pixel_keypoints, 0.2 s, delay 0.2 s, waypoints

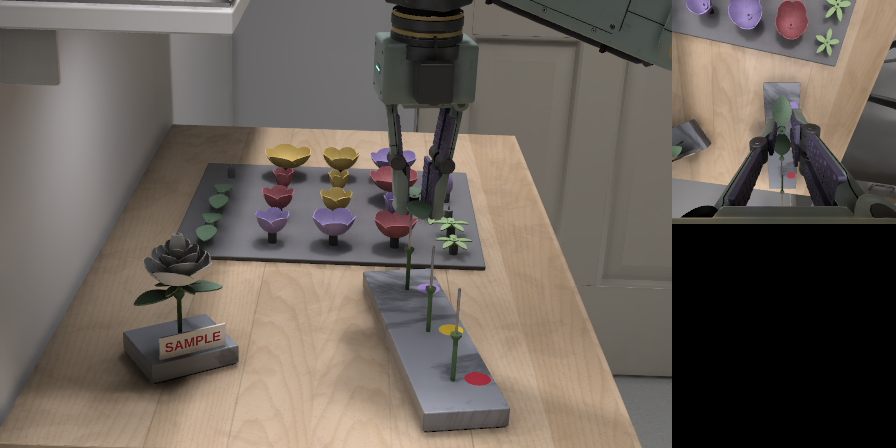R 76 -28 1044, -3 93 38, 99 -3 15, 16. Base. Camera 1327, 3 -93 -37

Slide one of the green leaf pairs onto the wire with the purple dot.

R585274503560462503594461503 B500500500
